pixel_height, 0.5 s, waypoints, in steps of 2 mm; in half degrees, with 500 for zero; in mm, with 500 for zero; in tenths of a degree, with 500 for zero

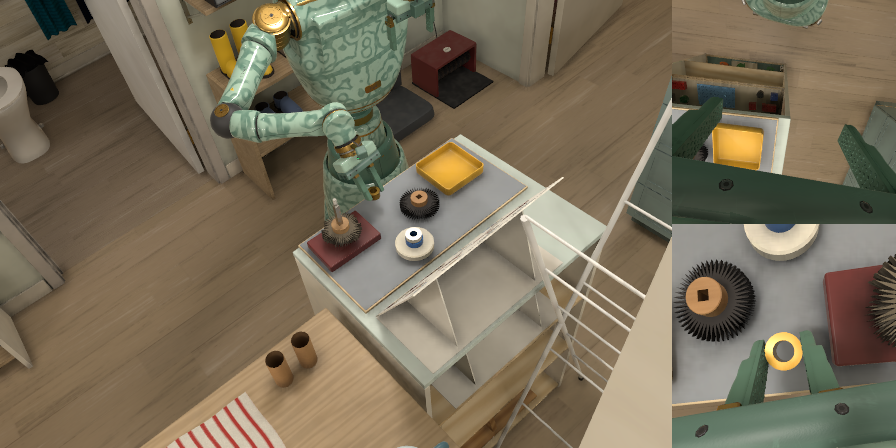R -79 1129 1052, 34 86 -38, -75 0 -66, 31. L 61 926 1414, 0 100 0, 85 0 53, 110. Base. Camera 2113, -12 76 64, 99 15 0

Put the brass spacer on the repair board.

R379200464500500500489 L411035594 B500500500
